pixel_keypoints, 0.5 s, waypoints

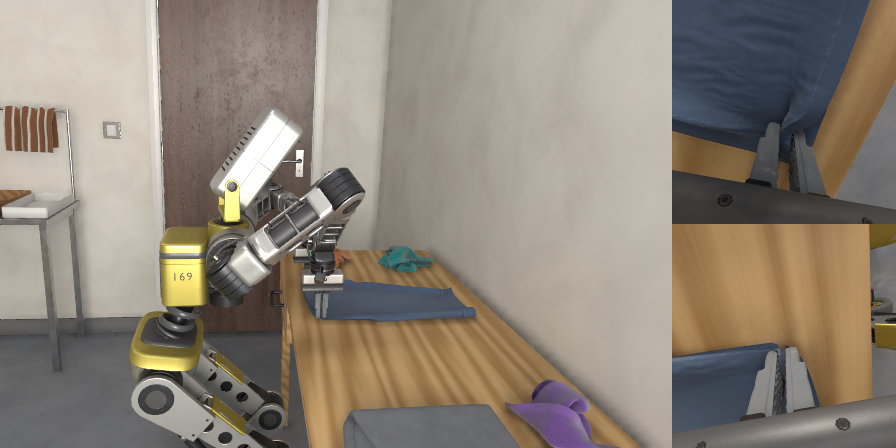R -42 245 1399, -4 97 25, -98 0 -17, 6. L -82 187 1624, -4 97 24, -98 0 -20, 11. Base. Camera 1363, 5 -97 -24

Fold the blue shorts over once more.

R491562499492623498485624499 L479525499474578500480579499 B500500500
